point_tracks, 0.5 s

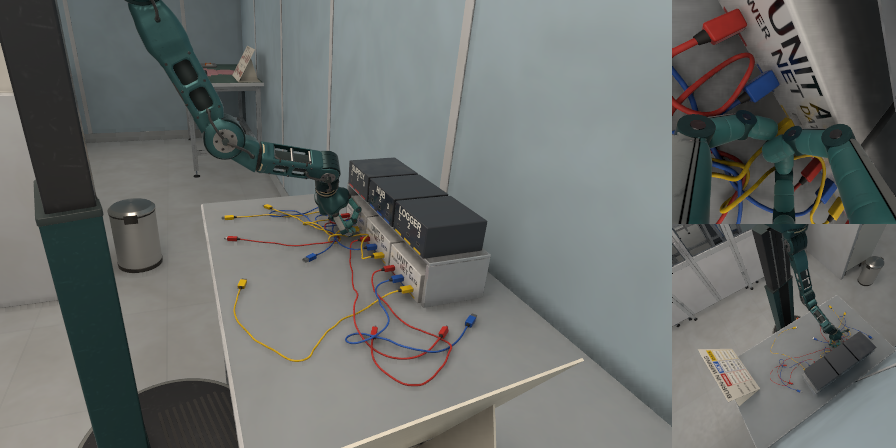R 52 10 1323, 54 67 51, 68 1 -73, 14, tips 0 -15 138, -9 -5 126, -17 10 139. Base. Camera 596, 3 -90 -42
0: (330.5, 197.5, 1.261)
1: (349.0, 226.3, 1.335)
2: (357.3, 226.5, 1.311)
3: (0.000, -0.015, 0.138)
4: (-0.009, -0.005, 0.126)
5: (-0.017, 0.010, 0.139)
base: (0.000, 0.000, 0.000)

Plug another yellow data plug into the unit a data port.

0: (334.1, 198.0, 1.264)
1: (353.6, 225.2, 1.341)
2: (363.5, 225.1, 1.311)
3: (0.000, 0.012, 0.114)
4: (-0.021, -0.012, 0.112)
5: (0.017, -0.010, 0.101)
